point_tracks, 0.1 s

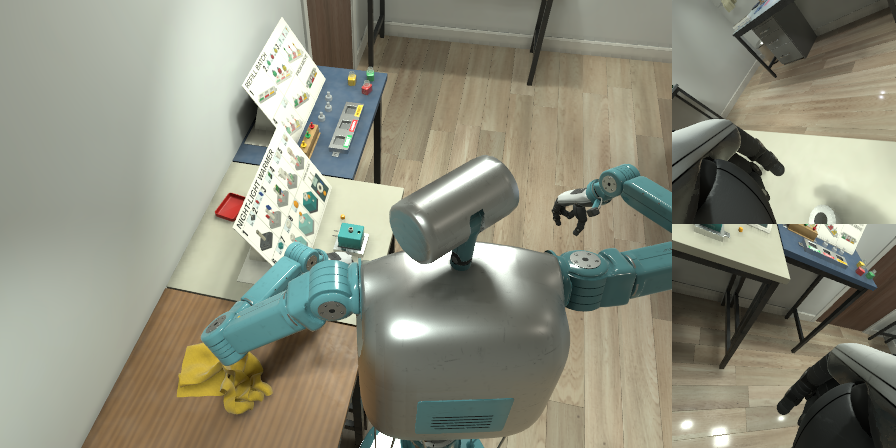R 619 6 1542, 11 78 62, -55 -47 69, 25, tips 15 19 124, 15 75 126, 6 43 74. L 14 159 1626, 6 63 78, -76 53 -37, 55, tips 15 0 124, 15 -94 126, 6 -44 74. Base. Camera 1419, -6 -63 -77
0: (572.7, 188.8, 1.468)
1: (573.3, 229.3, 1.527)
2: (559.5, 221.4, 1.557)
3: (0.015, 0.019, 0.124)
4: (0.015, 0.075, 0.126)
5: (0.006, 0.043, 0.074)
10: (337.7, 254.7, 1.532)
11: (329.9, 287.1, 1.612)
12: (349.8, 272.0, 1.640)
13: (0.015, 0.000, 0.124)
14: (0.015, -0.094, 0.126)
15: (0.006, -0.044, 0.074)
base: (0.000, 0.000, 0.000)

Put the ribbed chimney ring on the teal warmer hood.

0: (572.6, 188.8, 1.468)
1: (573.2, 229.2, 1.527)
2: (559.5, 221.4, 1.557)
4: (0.015, 0.074, 0.125)
10: (337.7, 256.1, 1.536)
11: (329.9, 288.8, 1.614)
12: (349.8, 273.4, 1.643)
13: (0.016, 0.001, 0.124)
14: (0.015, -0.095, 0.126)
